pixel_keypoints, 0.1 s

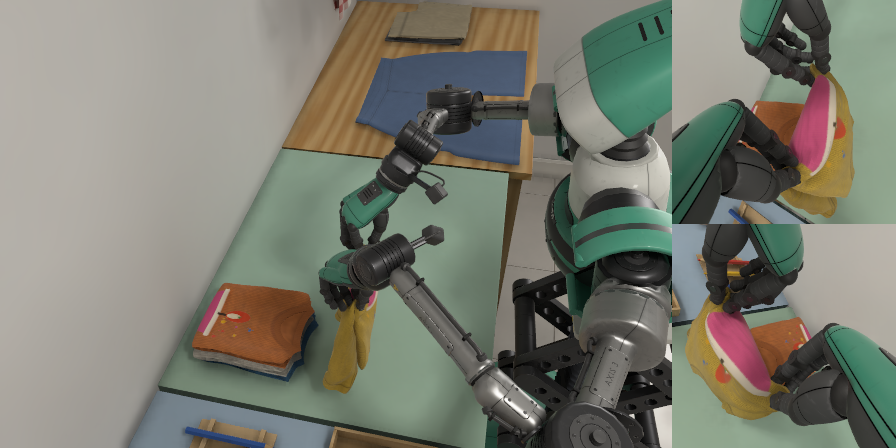R 54 46 1136, 4 73 68, -92 29 -25, 2, tips 13 38 125, 22 54 126, 4 54 127, -13 47 121, -27 49 110. L 35 127 1057, 6 73 68, 54 55 -63, 0, tips 15 -36 125, 20 -51 126, 5 -51 125, -13 -47 122, -28 -49 109. Base. Camera 1067, -6 -73 -68

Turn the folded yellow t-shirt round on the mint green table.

R526456497530529497522533498t507534485i498480491m501488493r500500500l500500500 L514530496520610497513598497t503466484i500518492m500508496r500500500l500500500 B500500500
